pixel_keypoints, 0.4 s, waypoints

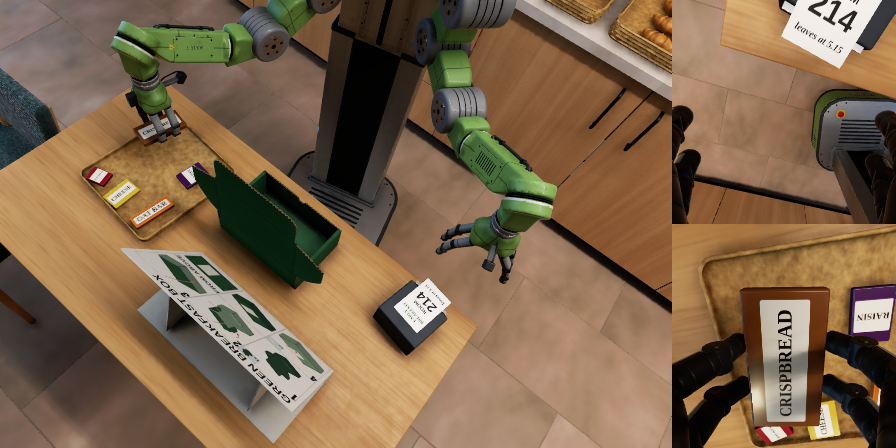R -437 -244 1180, -13 47 87, 63 72 -29, 52, tips 18 -33 147, 18 36 146, -18 35 146, -18 -33 146. L 304 74 1044, -12 47 88, -90 -42 9, 126, tips 18 74 147, 18 -74 147, -18 -74 147, -18 74 147. Base. Camera 1084, 12 -47 -88

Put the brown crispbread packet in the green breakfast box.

R365335463364374464379397469t500510498i500486497m500486497r500513497 L659512500 B500500500
